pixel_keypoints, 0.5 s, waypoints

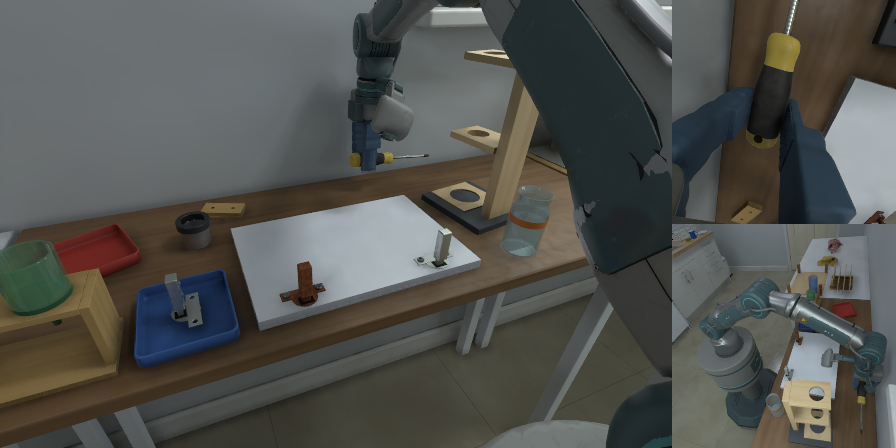R 68 -130 799, -2 86 52, 35 49 -80, 31. Base. Camera 378, 1 -85 -53

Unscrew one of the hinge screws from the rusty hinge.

R516280311483377260493383258 B500500500
